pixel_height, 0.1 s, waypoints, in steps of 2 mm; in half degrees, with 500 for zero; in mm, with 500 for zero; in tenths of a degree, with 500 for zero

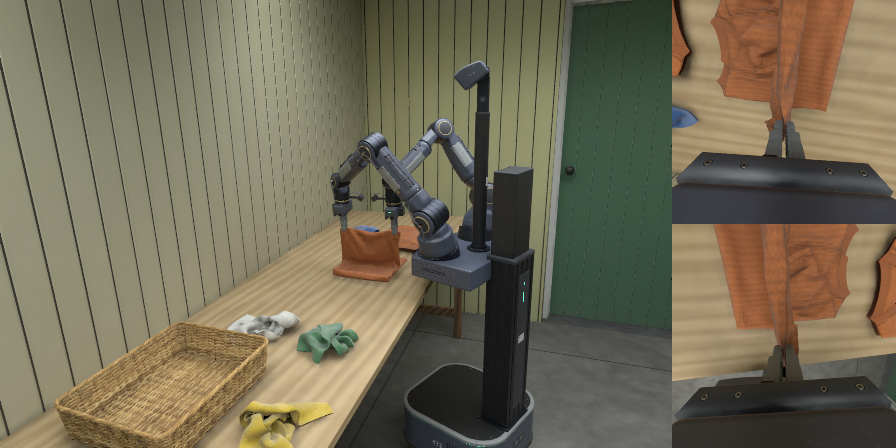R 221 616 1984, 3 100 8, 40 -9 91, 5. L 7 617 2077, 3 100 7, -40 8 -91, 4. Base. Camera 1612, -1 28 96, 100 5 0

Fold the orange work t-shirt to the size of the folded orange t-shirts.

R394230498500500500498 L344227498500500500497 B498507500
